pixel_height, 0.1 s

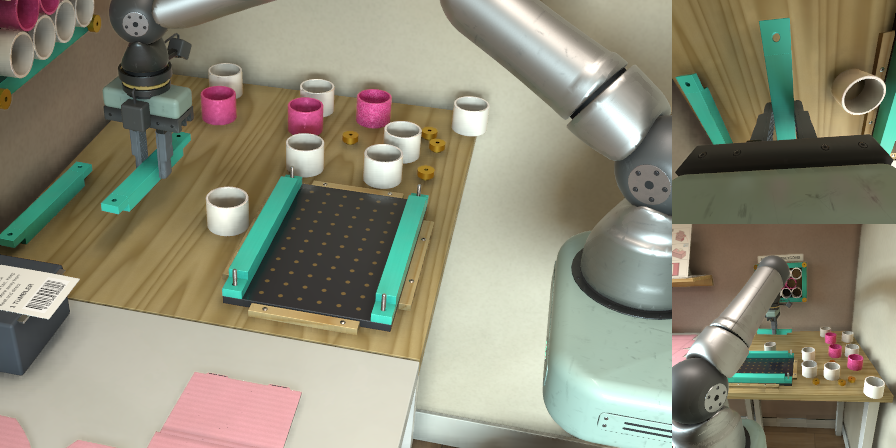R -238 674 1152, 0 100 0, 95 0 -31, 24. Camera 747, 1 55 83, 100 -3 0

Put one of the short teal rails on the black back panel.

R171171081499522499476
